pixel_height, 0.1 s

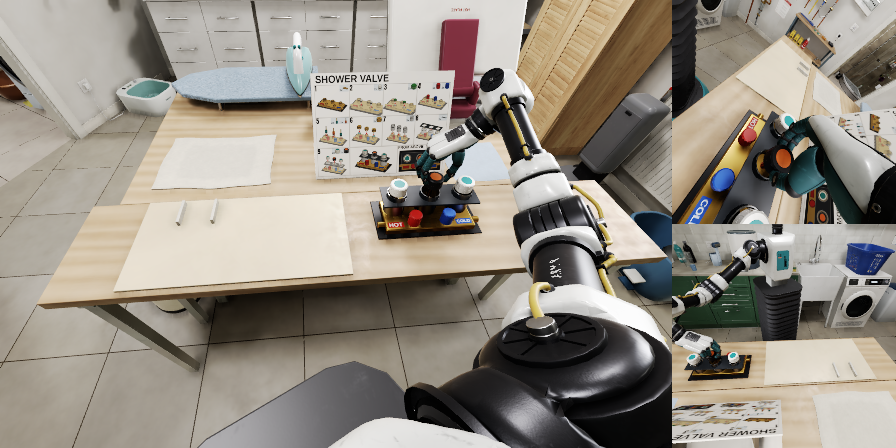R 262 493 553, 0 100 0, -100 0 -4, 36, tips 15 21 124, 24 72 125, 5 72 125, -10 43 56, -22 42 51. Base. Camera 630, 1 78 63, 100 -2 0

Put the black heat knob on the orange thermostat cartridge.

R433180126500500500485t503528492i498484496m500486495r500500500l500500500 B500500500
